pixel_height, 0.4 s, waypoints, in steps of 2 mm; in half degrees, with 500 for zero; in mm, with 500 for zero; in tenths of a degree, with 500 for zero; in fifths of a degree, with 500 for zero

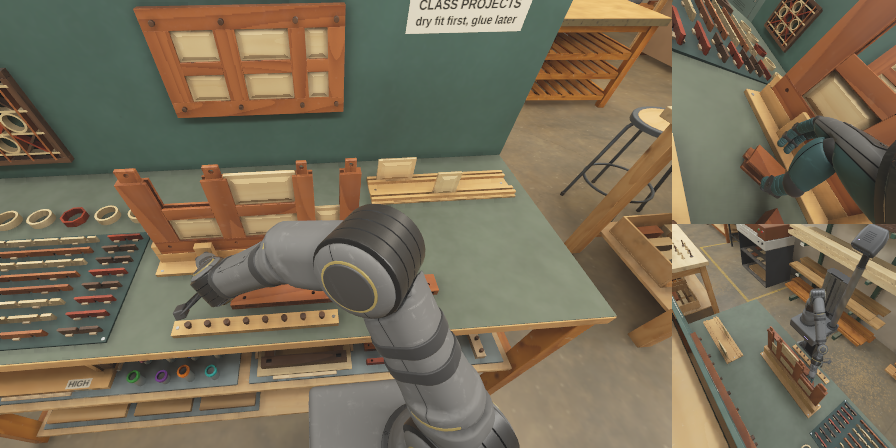R -277 605 375, -9 99 15, -53 -17 83, 43, tips 12 11 105, 20 67 105, 5 67 105. Base. Head -5 48. Camera 1494, 0 74 67, 100 0 0

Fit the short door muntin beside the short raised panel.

R215282435500500500499t500500500i500500500 B500499500 E499500
